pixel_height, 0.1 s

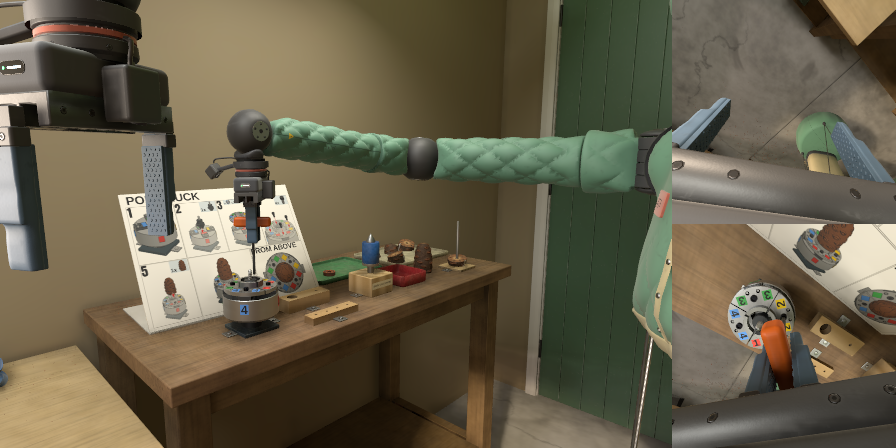R -169 167 913, 0 100 0, 3 0 100, 15. L -168 56 326, 0 100 0, 30 0 95, 110. Base. Camera 350, 0 16 99, 100 1 0

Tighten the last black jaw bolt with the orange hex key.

R253235183500449500491 L104231294 B500500500
